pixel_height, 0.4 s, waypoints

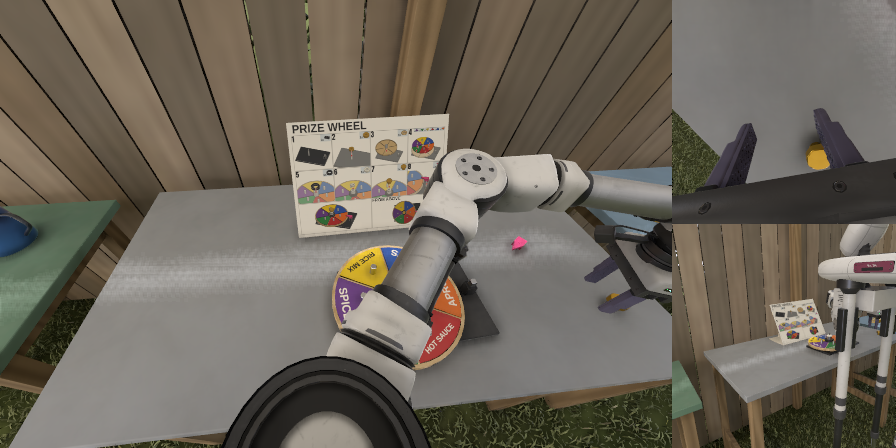R 535 466 246, -3 100 0, 26 1 97, 58. Base. Camera 549, 0 73 68, 100 0 0

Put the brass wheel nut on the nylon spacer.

R637295067501499497500 B500500500
